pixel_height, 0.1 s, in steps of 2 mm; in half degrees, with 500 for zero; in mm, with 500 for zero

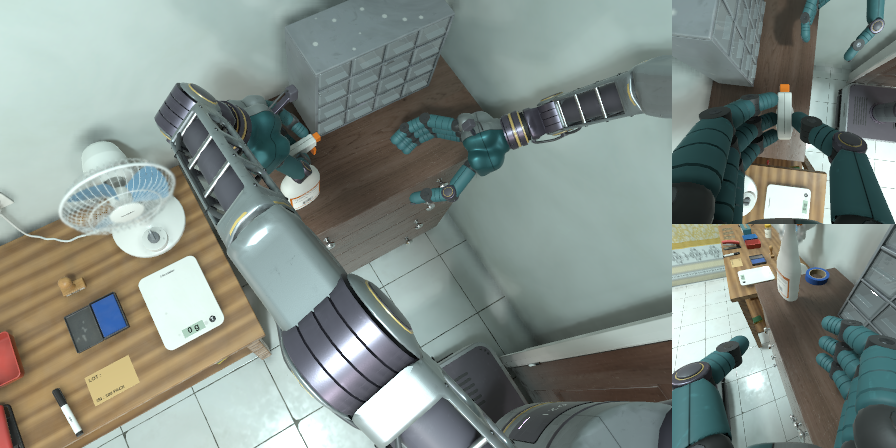R 241 1087 550, -84 53 -14, -17 0 99, 124, tips 0 -77 232, 37 75 235, 0 75 235, -37 75 235. L -50 939 514, 42 85 31, 59 0 -81, 18, tips 0 25 231, 37 -22 234, 0 -21 234, -37 -21 234. Camera 2095, 4 94 34, 100 -4 0

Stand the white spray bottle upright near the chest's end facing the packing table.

R412168504499499500501t500499500i500501500m500500500r500500500 L277153576500485500485t500480492i500510496m500510496r500510496
